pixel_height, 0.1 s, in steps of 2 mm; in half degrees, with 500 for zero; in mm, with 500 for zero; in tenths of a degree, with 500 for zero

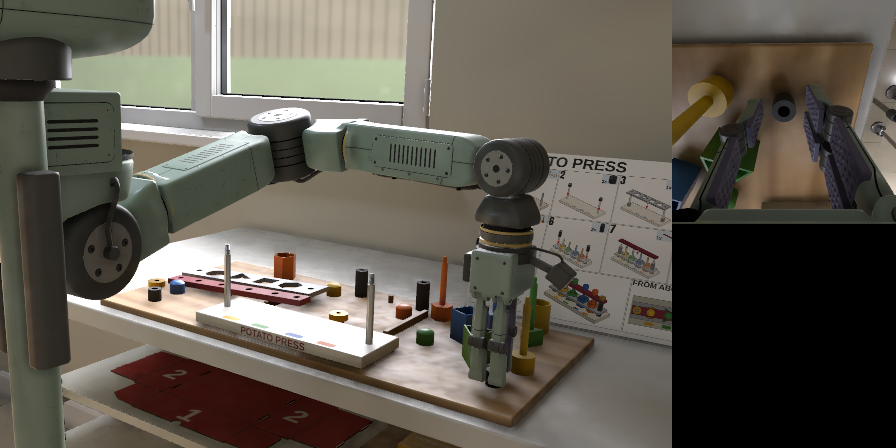R 211 342 865, 0 100 0, -57 0 -82, 39. Base. Camera 1184, 1 19 98, 100 -3 0

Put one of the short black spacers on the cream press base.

R495367418500500500500 B500500500
